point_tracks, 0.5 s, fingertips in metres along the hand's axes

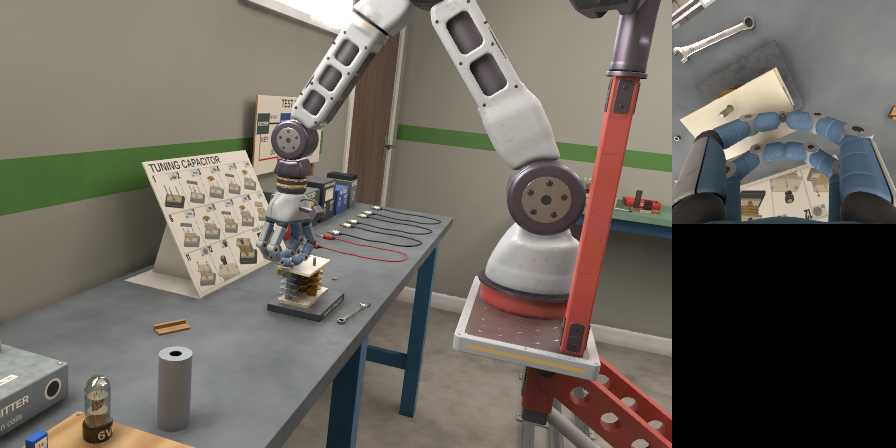R -103 81 1172, -10 97 22, -69 9 -72, 5, tips 18 -11 130, 18 10 130, -18 6 130, -18 -6 130. Base. Camera 442, 9 -97 -22
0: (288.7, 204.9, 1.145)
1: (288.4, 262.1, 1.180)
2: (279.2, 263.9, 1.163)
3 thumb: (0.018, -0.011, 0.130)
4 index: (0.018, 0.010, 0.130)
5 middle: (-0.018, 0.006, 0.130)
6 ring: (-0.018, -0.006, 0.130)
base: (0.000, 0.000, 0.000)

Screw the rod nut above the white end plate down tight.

0: (295.8, 206.2, 1.150)
1: (295.6, 264.5, 1.177)
2: (285.8, 263.5, 1.177)
3 thumb: (0.018, -0.006, 0.129)
4 index: (0.018, 0.004, 0.128)
5 middle: (-0.018, 0.003, 0.128)
6 ring: (-0.018, -0.004, 0.128)
